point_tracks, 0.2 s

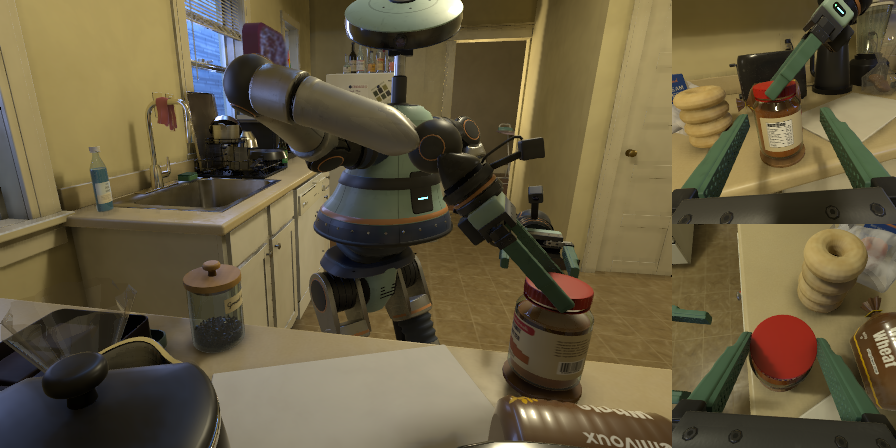R 272 75 463, 65 76 -6, -40 28 -87, 71. L 305 63 567, -42 26 -87, -91 -12 40, 80. Camera 348, 0 -96 -29
0: (490.4, 210.4, 0.470)
1: (551.9, 269.9, 0.503)
2: (560.1, 301.0, 0.424)
10: (533.5, 240.5, 0.672)
11: (501.1, 259.3, 0.587)
12: (575.6, 269.9, 0.547)

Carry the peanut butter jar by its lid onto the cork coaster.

0: (487.7, 214.2, 0.473)
1: (549.7, 274.4, 0.502)
2: (556.5, 302.4, 0.431)
10: (533.4, 240.2, 0.672)
11: (500.9, 258.8, 0.588)
12: (575.3, 269.3, 0.548)
